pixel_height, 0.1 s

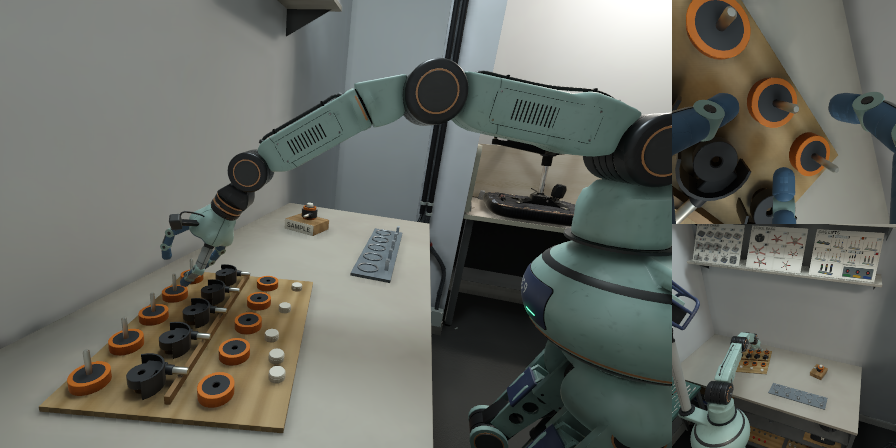R -285 307 631, -54 84 3, -37 -27 89, 69, tips 0 -43 147, 37 21 147, -36 21 146. Base. Camera 391, 2 29 96, 100 -9 0

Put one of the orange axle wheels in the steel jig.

R181267078501500503501t500500500i501500500m499500500 B500500500
